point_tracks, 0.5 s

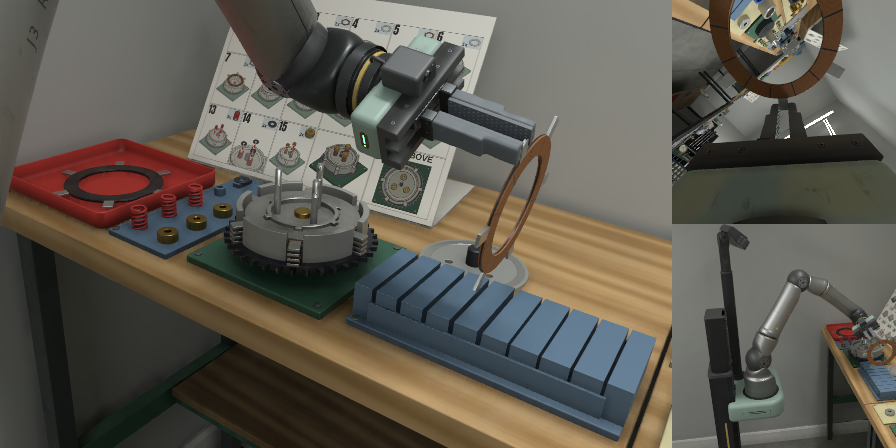R 142 -68 529, 81 40 -42, 56 -73 39, 12. Camera 372, 7 -90 -43
0: (385.6, 90.6, 0.580)
1: (502.6, 151.9, 0.523)
2: (520.9, 124.7, 0.535)

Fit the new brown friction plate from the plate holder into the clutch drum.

0: (375.4, 6.4, 0.551)
1: (455.0, 124.8, 0.537)
2: (474.1, 110.9, 0.539)
